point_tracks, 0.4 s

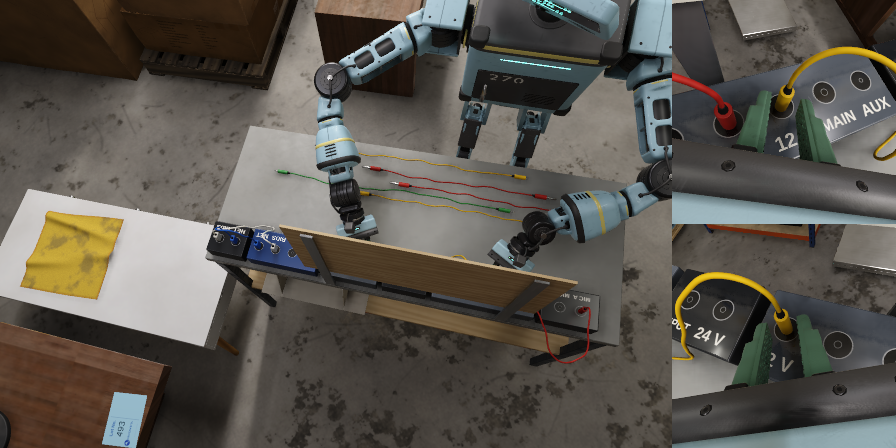R 88 105 1410, 30 92 27, -95 31 1, 25. L 423 170 1346, -48 77 43, -71 -63 32, 25. Base. Camera 1441, -11 -35 -93
0: (353.5, 221.1, 1.377)
1: (372.8, 256.7, 1.409)
2: (357.9, 261.4, 1.410)
10: (515.8, 252.4, 1.295)
11: (481.4, 279.0, 1.353)
12: (494.6, 289.9, 1.339)
base: (0.000, 0.000, 0.000)

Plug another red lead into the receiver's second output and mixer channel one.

0: (353.2, 205.8, 1.358)
1: (371.1, 239.8, 1.410)
2: (356.5, 245.1, 1.406)
10: (524.9, 238.1, 1.273)
11: (491.7, 263.7, 1.348)
12: (504.4, 275.1, 1.329)
